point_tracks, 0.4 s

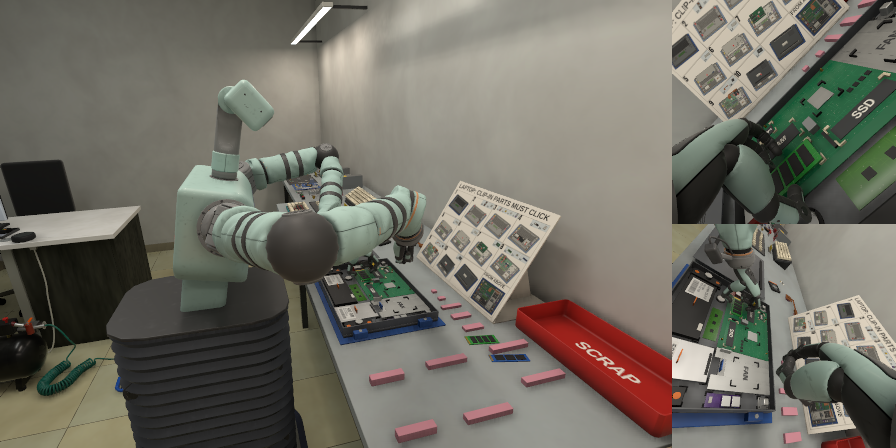R 156 107 830, 3 95 32, 36 -31 88, 0, tips 28 66 80, 24 92 102, 5 34 53. L 84 157 1122, 5 96 28, -97 12 -23, 25, tips 13 -13 90, 13 -65 92, 6 -37 62. Base. Camera 534, -3 -95 -32
0: (404.9, 220.1, 0.792)
1: (402.5, 271.9, 0.821)
2: (404.2, 268.2, 0.839)
3: (0.028, 0.066, 0.080)
4: (0.024, 0.092, 0.102)
5: (0.005, 0.034, 0.053)
10: (361.3, 237.1, 1.088)
11: (355.4, 275.1, 1.117)
12: (369.3, 272.9, 1.127)
13: (0.013, -0.013, 0.090)
14: (0.013, -0.065, 0.092)
15: (0.006, -0.037, 0.062)
base: (0.000, 0.000, 0.000)

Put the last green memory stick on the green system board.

0: (424.1, 234.3, 0.768)
1: (421.2, 286.6, 0.800)
2: (422.8, 282.3, 0.817)
4: (0.024, 0.093, 0.102)
5: (0.005, 0.034, 0.054)
10: (359.6, 224.6, 1.097)
11: (353.3, 262.3, 1.128)
12: (367.7, 260.8, 1.134)
